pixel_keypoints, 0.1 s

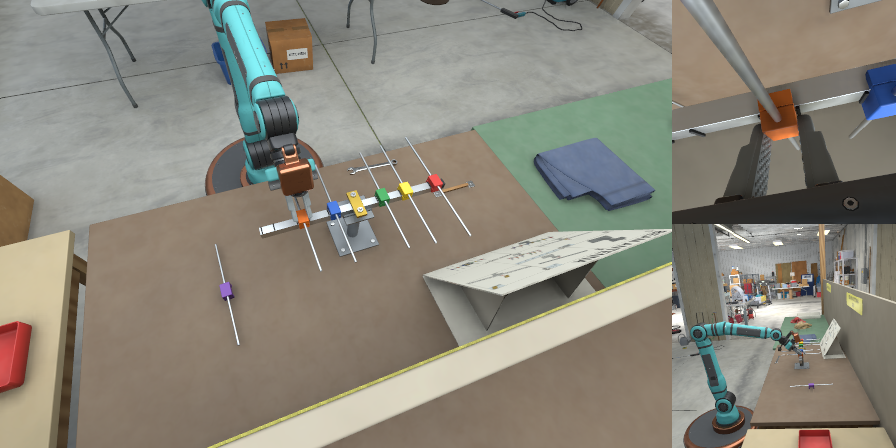R -81 -22 740, 23 95 22, 94 -27 19, 24. Camera 788, 3 -52 -85

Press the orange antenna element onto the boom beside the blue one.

R453415509461490513470487507
